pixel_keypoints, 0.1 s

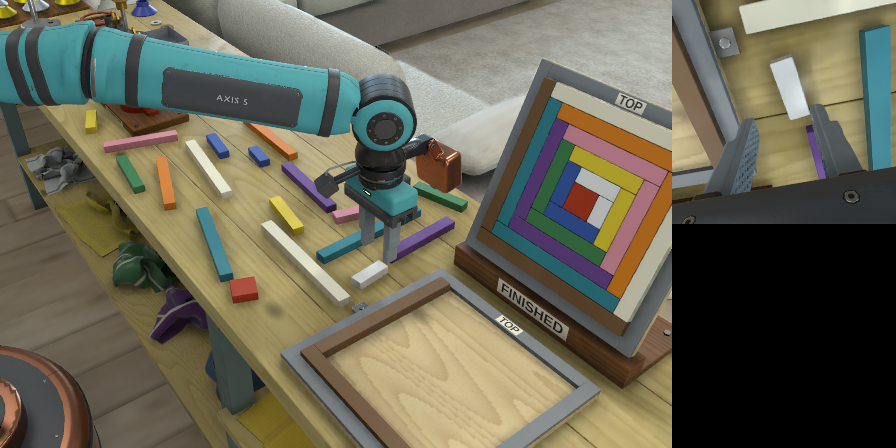R 65 32 1042, 2 80 60, -60 -47 65, 43. Base. Camera 719, -1 -80 -60

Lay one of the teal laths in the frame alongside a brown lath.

R538403554550513551525485549 B500500500
